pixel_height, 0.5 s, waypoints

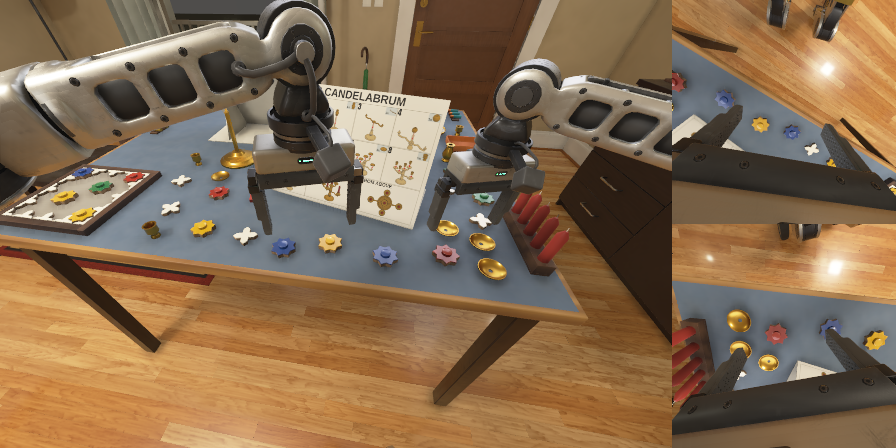R 228 299 340, -3 100 -1, -98 -3 -17, 110. L -37 244 278, 0 100 0, -98 0 -18, 110. Base. Camera 444, 0 67 74, 100 0 0

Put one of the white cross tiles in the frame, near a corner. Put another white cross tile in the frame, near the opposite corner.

R463215149501499497500 L309218200
